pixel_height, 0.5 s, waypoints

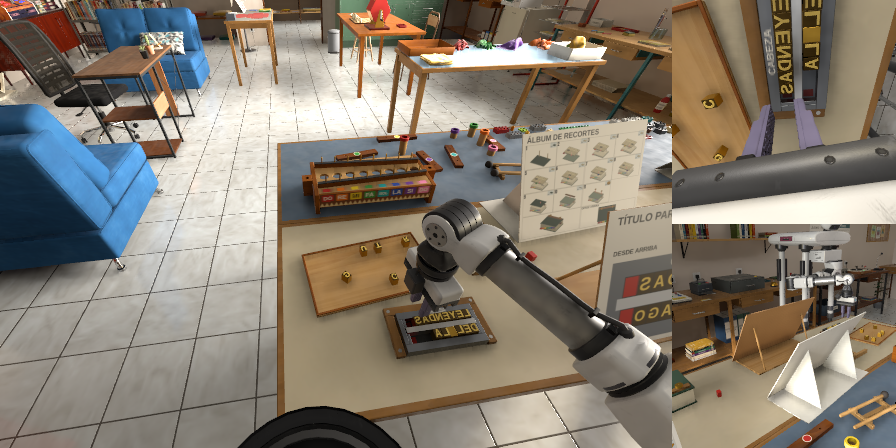R 172 514 309, 0 100 1, 30 1 -95, 24. Base. Head -8 43. Camera 606, 0 69 73, 100 0 0

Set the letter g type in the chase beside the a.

R370272096499464500500 B500500500
